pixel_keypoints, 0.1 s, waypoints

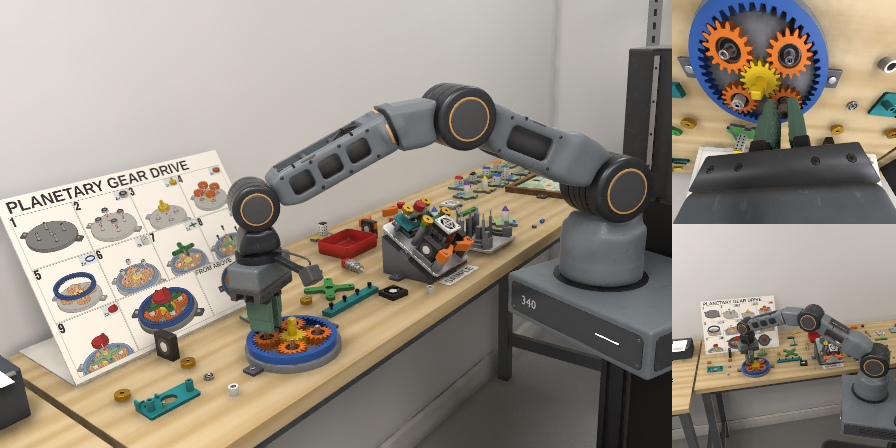R -109 149 997, 7 95 30, -43 30 -85, 13. Base. Camera 482, -7 -95 -29

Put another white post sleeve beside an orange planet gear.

R421539501434642498425653504 B500500500
